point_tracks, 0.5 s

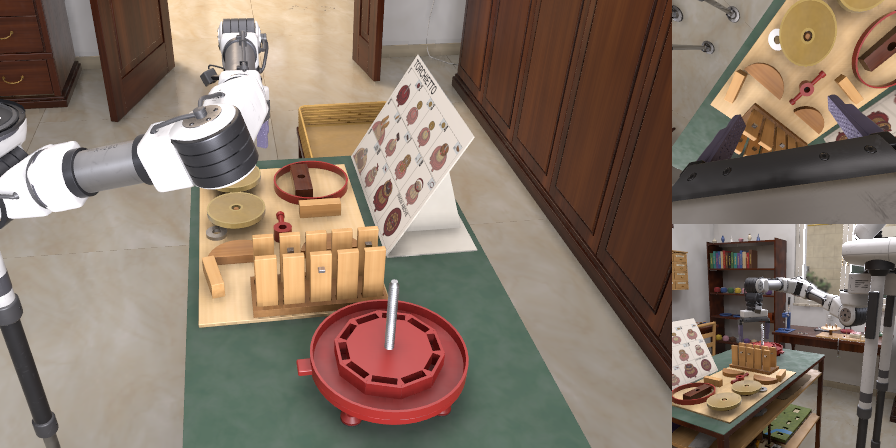R -167 -130 1323, -2 83 56, 41 -51 76, 110. Base. Camera 858, 2 -83 -56
0: (242.1, 94.2, 1.255)
1: (227.5, 169.4, 1.273)
2: (262.7, 139.2, 1.372)
base: (0.000, 0.000, 0.000)

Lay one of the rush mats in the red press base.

0: (252.8, 88.3, 1.328)
1: (238.0, 159.3, 1.348)
2: (273.4, 131.5, 1.444)
